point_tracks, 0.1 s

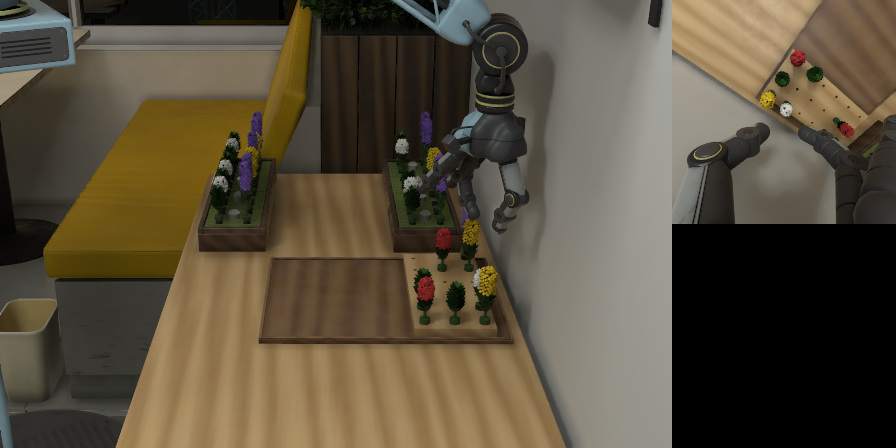R 245 -17 1501, 0 92 40, -57 -33 75, 38, tips 0 -31 176, 30 125 157, 0 30 178, -30 122 159. Base. Camera 780, 0 -92 -39
0: (490.9, 142.2, 1.452)
1: (498.1, 218.2, 1.479)
2: (473.6, 206.6, 1.523)
3: (0.000, -0.031, 0.176)
4: (0.030, 0.125, 0.157)
5: (0.000, 0.030, 0.178)
6: (-0.030, 0.122, 0.159)
base: (0.000, 0.000, 0.000)

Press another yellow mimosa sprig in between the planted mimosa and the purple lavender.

0: (495.0, 168.3, 1.434)
1: (501.8, 245.1, 1.458)
2: (477.1, 232.7, 1.503)
6: (-0.030, 0.125, 0.156)
